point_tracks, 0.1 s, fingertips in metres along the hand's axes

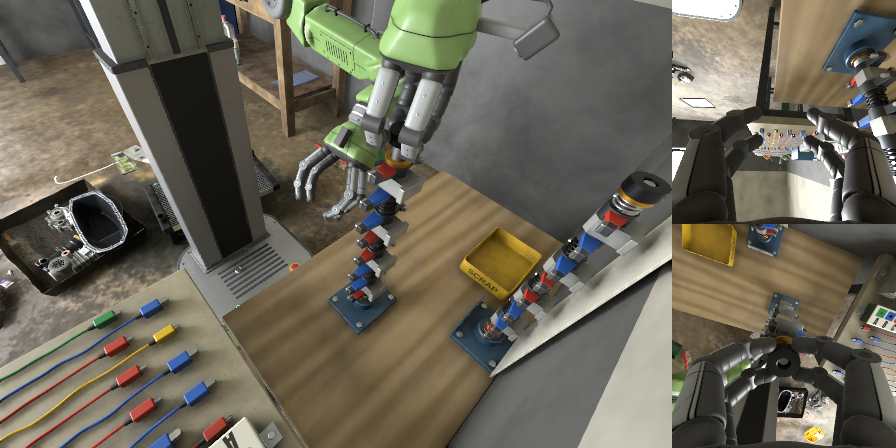R 74 -89 341, -6 66 75, -49 64 -60, 15, tips 18 -15 131, 18 16 130, -18 15 131, -18 -16 131. L -28 -37 557, -49 85 21, 74 53 -41, 50, tips 19 33 147, 18 -33 147, -18 -33 147, -18 33 147. Base. Camera 1285, 5 -66 -75
0: (434.3, 16.5, 0.251)
1: (407.0, 135.2, 0.351)
2: (395.8, 150.2, 0.330)
3 thumb: (0.018, -0.015, 0.131)
4 index: (0.018, 0.016, 0.130)
5 middle: (-0.018, 0.015, 0.131)
6 ring: (-0.018, -0.016, 0.131)
10: (352.7, 142.7, 0.532)
11: (333.7, 212.3, 0.542)
12: (305.9, 193.0, 0.571)
13 thumb: (0.019, 0.033, 0.147)
14 index: (0.018, -0.033, 0.147)
15 middle: (-0.018, -0.033, 0.147)
16 ring: (-0.018, 0.033, 0.147)
base: (0.000, 0.000, 0.000)

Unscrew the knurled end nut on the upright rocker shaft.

0: (433.6, 16.7, 0.251)
1: (401.1, 134.6, 0.352)
2: (401.0, 151.4, 0.330)
3 thumb: (0.018, -0.015, 0.129)
4 index: (0.018, 0.012, 0.128)
5 middle: (-0.018, 0.012, 0.129)
6 ring: (-0.018, -0.012, 0.129)
10: (352.7, 142.7, 0.532)
11: (333.6, 212.4, 0.542)
12: (305.9, 193.0, 0.571)
